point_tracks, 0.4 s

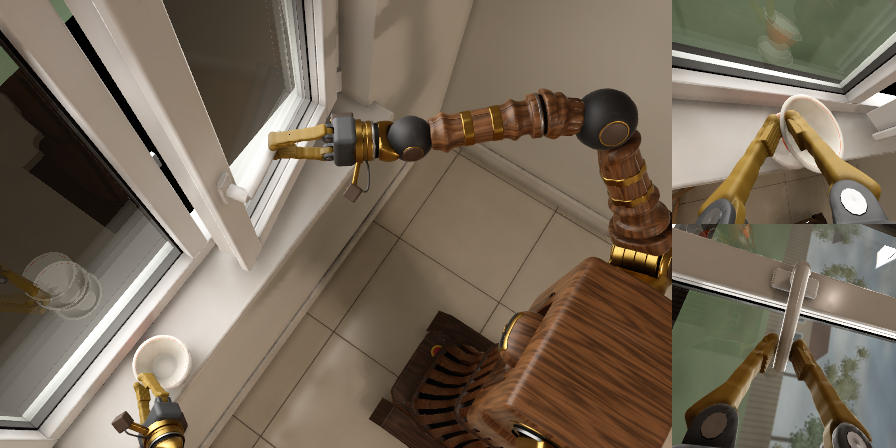R -91 -124 957, -100 5 -1, -1 -34 -94, 16. L -362 302 1145, -48 -53 70, 48 -83 -30, 5. Camera 1296, -1 -34 -94
0: (353.2, 140.7, 0.958)
1: (278.5, 149.8, 0.974)
2: (276.3, 139.4, 0.940)
10: (161.2, 431.7, 1.061)
11: (146.2, 377.8, 1.141)
12: (141.1, 387.9, 1.149)

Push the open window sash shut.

0: (318.9, 139.6, 0.958)
1: (244.8, 135.5, 0.972)
2: (243.0, 129.6, 0.953)
10: (160.4, 431.1, 1.062)
11: (145.7, 377.3, 1.142)
12: (140.5, 387.4, 1.150)
